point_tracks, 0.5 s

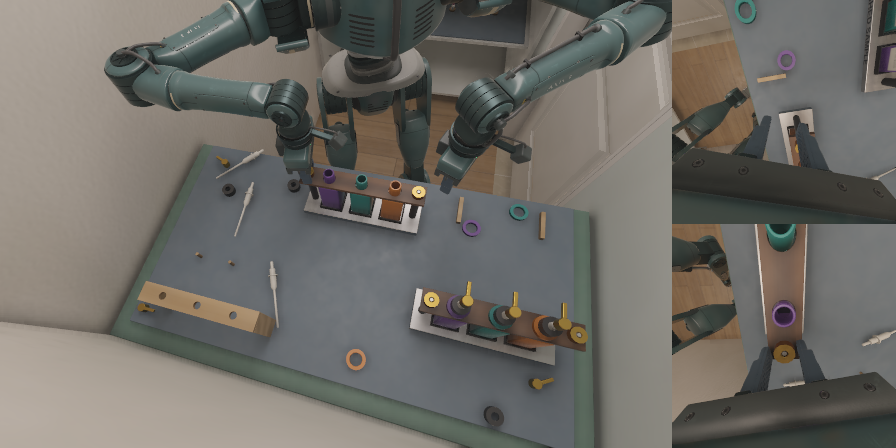R -63 -121 749, 9 40 91, -6 92 -39, 35. L 236 -90 675, 10 39 91, -61 75 -26, 36. Base. Camera 783, -9 -39 -91
0: (296.6, 136.1, 0.639)
1: (308.1, 159.5, 0.760)
2: (305.8, 180.3, 0.738)
10: (466.5, 142.5, 0.565)
11: (443.7, 188.7, 0.667)
12: (457.9, 169.1, 0.682)
base: (0.000, 0.000, 0.000)

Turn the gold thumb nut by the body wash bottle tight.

0: (296.4, 136.1, 0.640)
1: (296.4, 165.9, 0.756)
2: (317.7, 173.8, 0.742)
10: (466.5, 142.3, 0.565)
11: (443.7, 188.6, 0.667)
12: (457.8, 168.9, 0.682)
